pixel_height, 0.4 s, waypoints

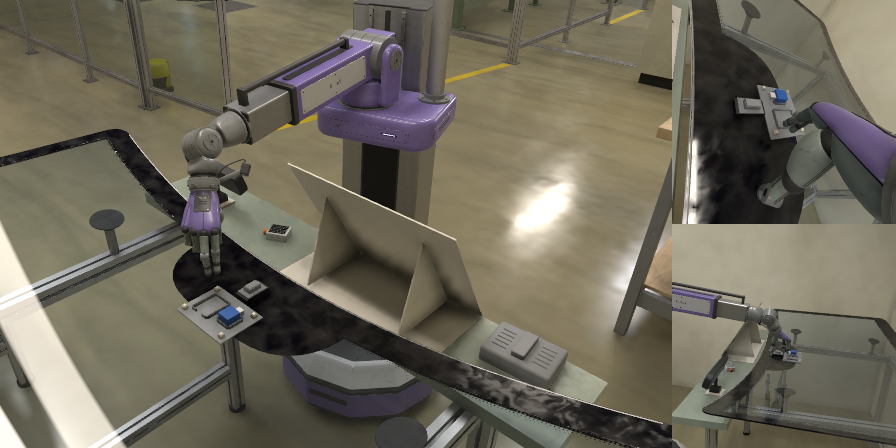R -250 707 1015, 2 100 3, 5 2 -100, 91, tips 15 -6 122, 24 100 120, 6 101 123, -9 31 78, -18 32 70. Base. Camera 808, 0 53 85, 100 -1 0

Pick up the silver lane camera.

R209238093497538502501t500500500i500500500m500500500r500500499l500500500 B500500500
